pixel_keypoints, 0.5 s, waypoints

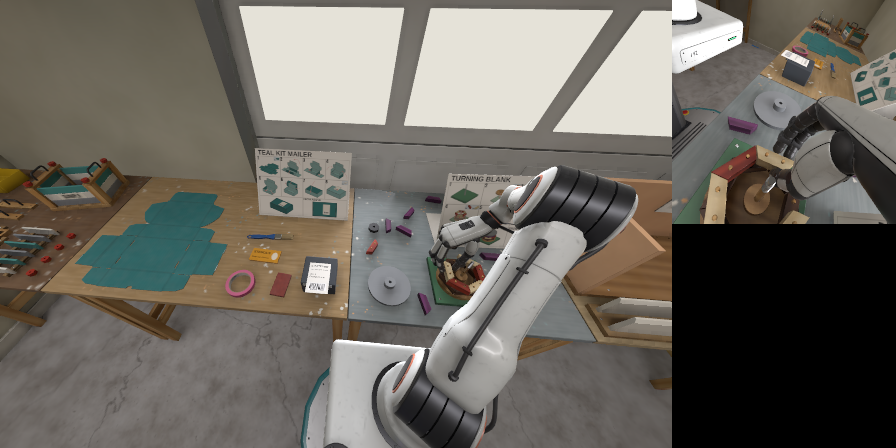R 400 149 810, -2 83 56, -100 -7 6, 24, tips 21 45 177, 33 90 178, 9 90 178, -14 61 79, -31 59 72. Base. Camera 799, 0 -65 -76

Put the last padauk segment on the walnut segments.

R619504454615547462599544466t500495500i500504500m500504500r500497511l500497509 B500500500
